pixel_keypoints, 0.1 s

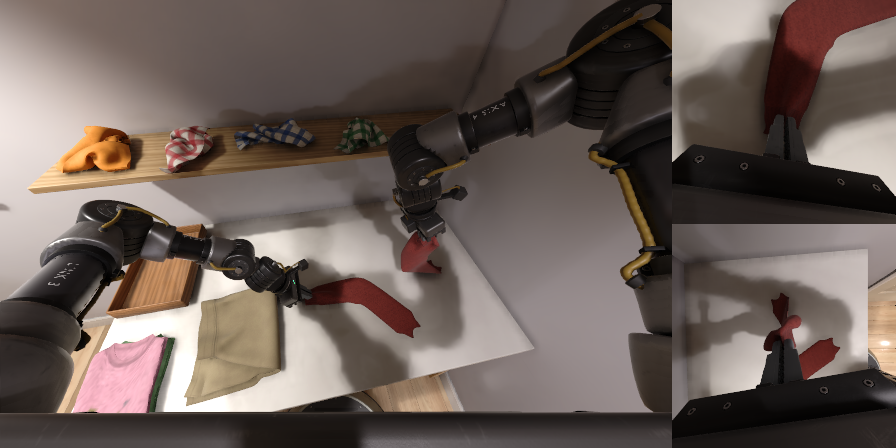R 234 28 598, 37 50 79, 38 69 -61, 4. L -95 235 750, 48 49 73, 24 73 -64, 4. Base. Head 0 48. Camera 1528, 0 -67 -74

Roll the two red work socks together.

R586478469587512468592518476 L443587504468609499465595508 B500500500 E501500
